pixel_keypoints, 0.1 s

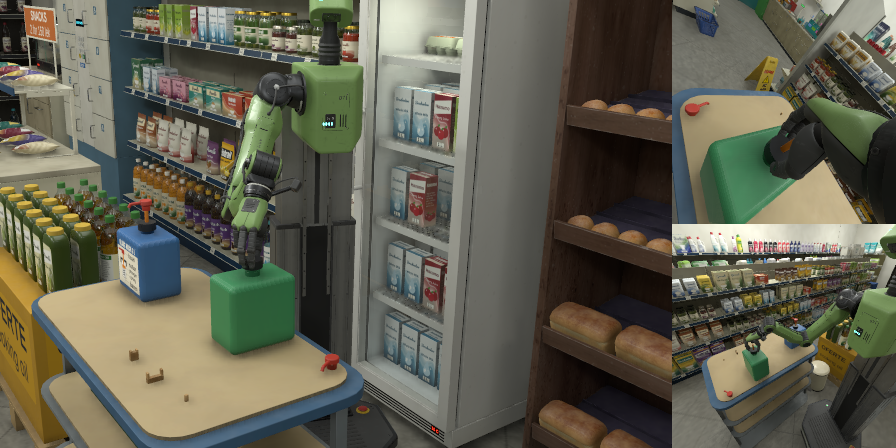R -190 80 1738, -6 97 25, -25 22 -94, 39, tips 15 19 124, 24 73 126, 7 73 125, -10 43 55. Base. Camera 801, 2 -96 -29

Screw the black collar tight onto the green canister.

R417475499418547496412556504t500518496i499491498m500491498r500500500
